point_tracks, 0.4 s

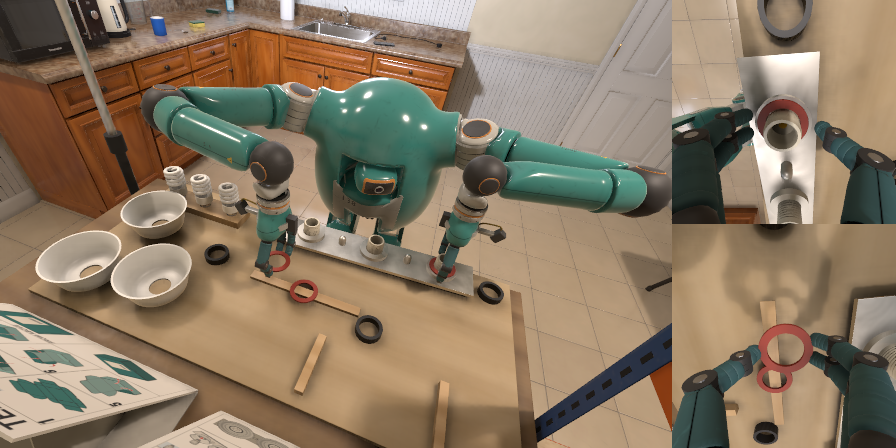R -127 76 683, -9 75 65, 33 -59 73, 51, tips 0 -33 145, 12 35 146, -12 34 146. L 246 89 727, -8 75 66, -41 58 -71, 68, tips 0 43 145, 12 -42 146, -12 -42 147. Base. Camera 1462, 9 -75 -65
0: (273.3, 215.7, 0.605)
1: (267.1, 270.6, 0.657)
2: (282.7, 248.1, 0.709)
3: (0.000, -0.033, 0.145)
4: (0.012, 0.035, 0.146)
5: (-0.012, 0.034, 0.146)
10: (461.5, 222.7, 0.648)
11: (440.2, 275.9, 0.696)
12: (446.6, 249.9, 0.758)
13: (0.000, 0.043, 0.145)
14: (0.012, -0.042, 0.146)
15: (-0.012, -0.042, 0.147)
base: (0.000, 0.000, 0.000)

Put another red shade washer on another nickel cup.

0: (301.1, 176.9, 0.642)
1: (294.6, 229.6, 0.701)
2: (305.3, 214.9, 0.741)
3: (0.000, -0.013, 0.139)
4: (0.012, 0.018, 0.143)
5: (-0.012, 0.017, 0.142)
10: (461.5, 222.8, 0.648)
11: (440.1, 276.1, 0.696)
12: (446.7, 249.8, 0.759)
13: (0.000, 0.044, 0.145)
